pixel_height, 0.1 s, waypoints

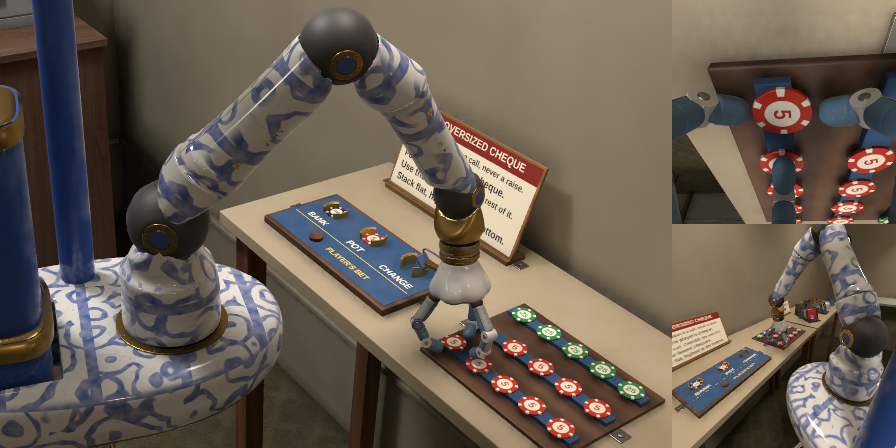R 241 902 1192, 11 98 -17, 99 -10 5, 52, tips 0 -34 135, 29 17 135, -29 17 135. Base. Camera 912, 3 50 86, 100 -5 0

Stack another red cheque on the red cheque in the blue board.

R460347009500500501499t500501500i500500500m500501500 B500500500
